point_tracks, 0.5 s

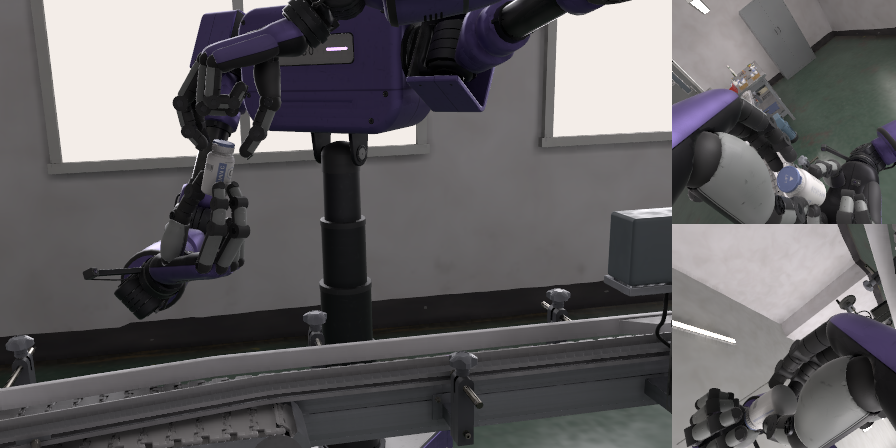R -228 -66 1276, 31 -92 -25, 72 40 -57, 37, tips 24 50 218, 43 113 219, 10 114 220, -18 75 98, -39 74 89. L -202 -152 1254, -21 95 24, 98 19 11, 55, tips 26 -41 218, 42 -122 219, 11 -122 219, -17 -70 115, -38 -68 104. Camera 1391, -3 -98 -22
0: (195.7, 246.4, 1.306)
1: (203.0, 182.1, 1.293)
2: (222.1, 193.5, 1.260)
3: (0.024, 0.050, 0.218)
4: (0.043, 0.113, 0.219)
5: (0.010, 0.114, 0.220)
6: (-0.018, 0.075, 0.098)
7: (-0.039, 0.074, 0.089)
10: (235.9, 74.0, 1.225)
11: (244.4, 143.8, 1.258)
12: (203.8, 135.4, 1.250)
13: (0.026, -0.041, 0.218)
14: (0.042, -0.122, 0.219)
15: (0.011, -0.122, 0.219)
16: (-0.017, -0.070, 0.115)
17: (-0.038, -0.068, 0.104)

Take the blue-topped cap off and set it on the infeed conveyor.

0: (195.7, 246.6, 1.306)
1: (205.5, 183.8, 1.288)
2: (219.5, 192.2, 1.264)
3: (0.030, 0.097, 0.201)
4: (0.039, 0.090, 0.212)
5: (0.009, 0.090, 0.210)
6: (-0.018, 0.076, 0.097)
7: (-0.038, 0.074, 0.089)
10: (235.9, 74.1, 1.223)
11: (241.7, 144.9, 1.241)
12: (206.5, 134.7, 1.263)
17: (-0.036, -0.068, 0.104)
